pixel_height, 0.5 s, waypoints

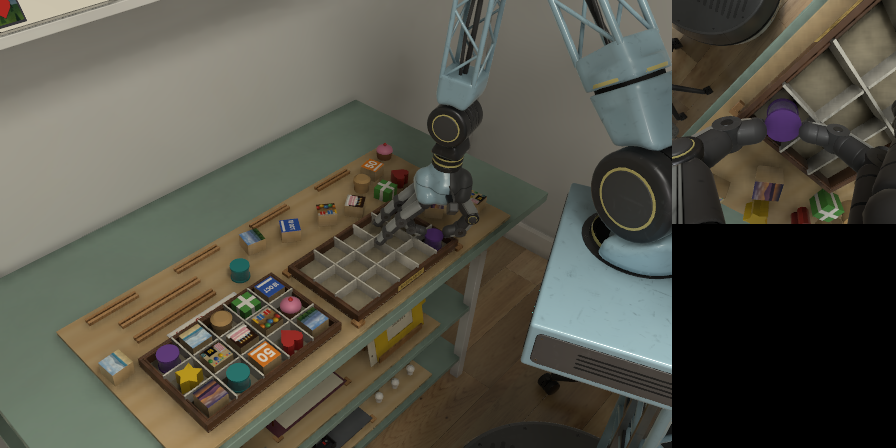R 222 941 1129, -4 100 0, -100 -4 -2, 32, tips 0 -30 158, 30 115 164, 0 25 160, -30 116 164. Base. Camera 987, 1 63 78, 100 -2 0

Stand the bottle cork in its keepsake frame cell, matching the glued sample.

R433233047500500500508t500497500i500508494m500505500r500506495 B500500500
